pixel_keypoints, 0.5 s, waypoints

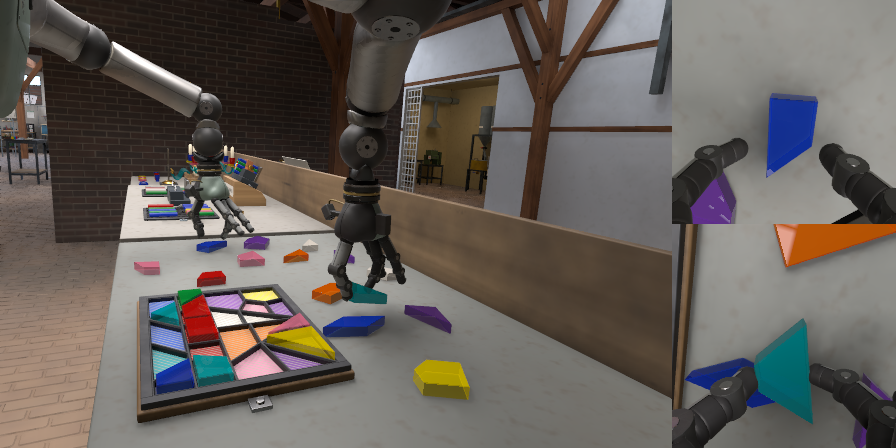R 38 106 724, -2 98 21, 72 -13 68, 33, tips 0 -27 145, 23 88 141, 0 24 146, -23 88 141. L -323 21 1121, -1 99 17, -94 -6 35, 52, tips 0 35 145, 23 -103 129, 0 -34 147, -23 -102 129. Base. Camera 298, 5 -98 -19

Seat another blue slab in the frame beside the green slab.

R485476416482596415484584421t500511497i500491504m500484495r500491504 L374442500364509501389512499t500500500i500500500m500500500r500500500 B500499500
